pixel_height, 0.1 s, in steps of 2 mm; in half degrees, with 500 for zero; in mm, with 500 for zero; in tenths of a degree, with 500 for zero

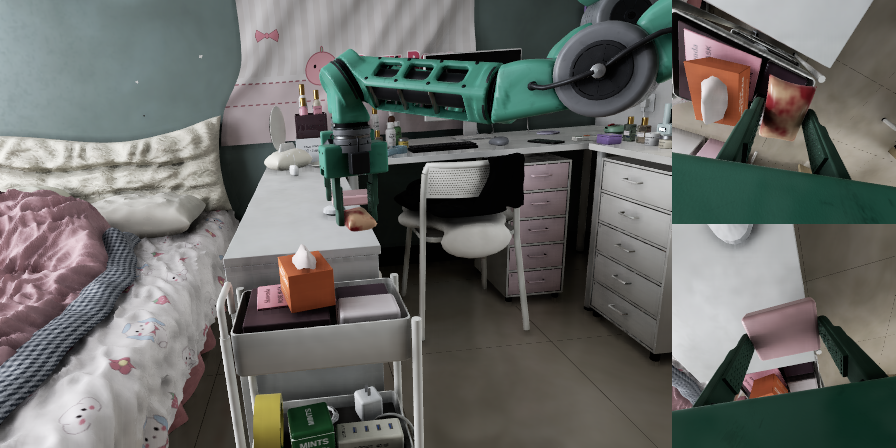R 17 221 995, 0 100 0, 100 0 7, 83. L 22 228 800, 0 100 0, 97 0 24, 50. Base. Camera 1033, -2 28 96, 100 7 0

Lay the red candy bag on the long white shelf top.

R349193407500500500494 L355220403500500500497 B508456500
